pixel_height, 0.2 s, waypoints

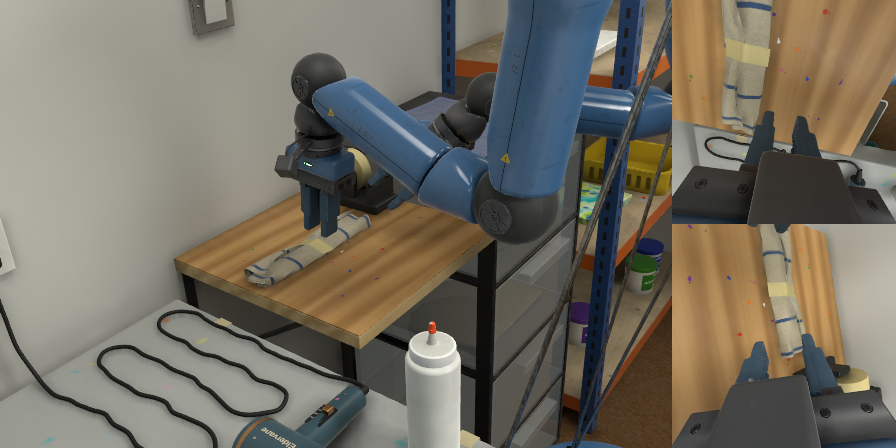R 49 485 1086, -73 68 9, -57 -67 48, 40. L -58 484 980, -7 100 6, 76 10 -64, 23. Base. Camera 579, -3 44 90, 100 7 0

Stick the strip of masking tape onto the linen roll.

R386190094 L320222098499500500517 B500500500
